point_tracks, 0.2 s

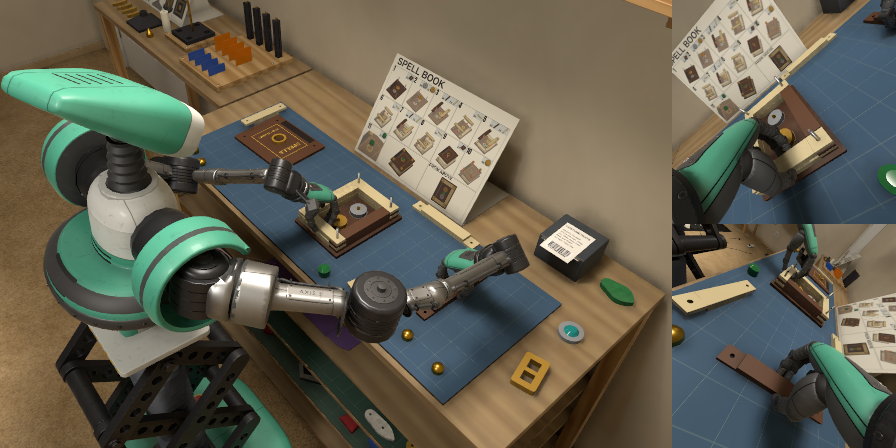R 267 150 1362, 0 72 69, -62 -54 56, 26, tips 15 26 124, 24 67 125, 6 67 125, -9 40 64, -21 39 58. L -35 0 1482, 0 72 69, -79 43 -45, 24, tips 15 -27 124, 24 -67 125, 7 -66 125, -10 -41 62, -21 -39 56. Base. Camera 1081, 0 -72 -70
0: (460.0, 252.7, 1.278)
1: (460.1, 295.1, 1.349)
2: (445.2, 283.0, 1.375)
3: (0.015, 0.026, 0.124)
4: (0.024, 0.067, 0.125)
5: (0.006, 0.067, 0.125)
6: (-0.009, 0.040, 0.064)
7: (-0.021, 0.039, 0.058)
10: (320.0, 185.7, 1.399)
11: (313.4, 226.7, 1.472)
12: (327.7, 219.0, 1.492)
13: (0.015, -0.027, 0.124)
14: (0.024, -0.067, 0.125)
15: (0.007, -0.066, 0.125)
16: (-0.010, -0.041, 0.062)
17: (-0.021, -0.039, 0.056)
base: (0.000, 0.000, 0.000)

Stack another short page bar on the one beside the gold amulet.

0: (460.0, 252.6, 1.279)
1: (459.7, 294.7, 1.349)
2: (445.6, 283.1, 1.374)
3: (0.015, 0.029, 0.124)
4: (0.023, 0.067, 0.125)
5: (0.006, 0.067, 0.124)
6: (-0.010, 0.040, 0.064)
10: (320.0, 185.6, 1.399)
11: (314.0, 226.3, 1.473)
12: (327.3, 219.2, 1.491)
13: (0.015, -0.029, 0.124)
14: (0.024, -0.065, 0.125)
15: (0.006, -0.064, 0.125)
17: (-0.021, -0.039, 0.057)
